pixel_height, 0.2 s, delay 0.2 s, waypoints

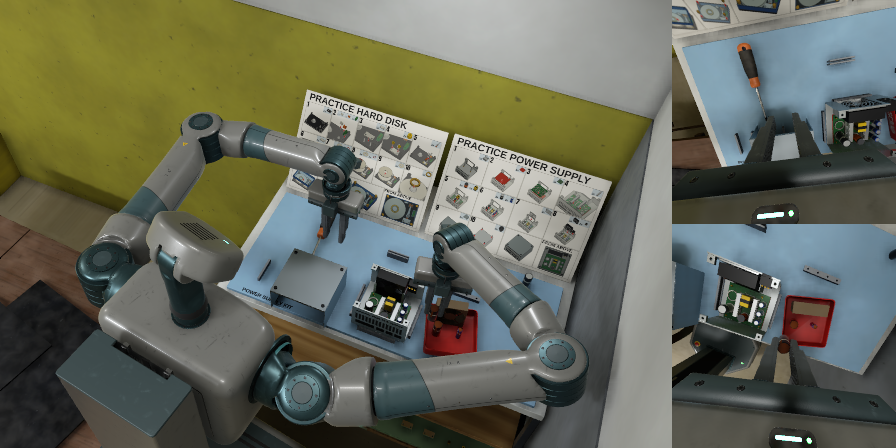R 282 1335 825, 0 100 1, 98 0 -20, 21. L 46 1354 1054, 0 100 0, 92 0 -40, 32. Base. Camera 1496, 3 78 63, 100 -4 0

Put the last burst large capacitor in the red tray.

R437330083499497499494 L333233143500499501500 B500500500
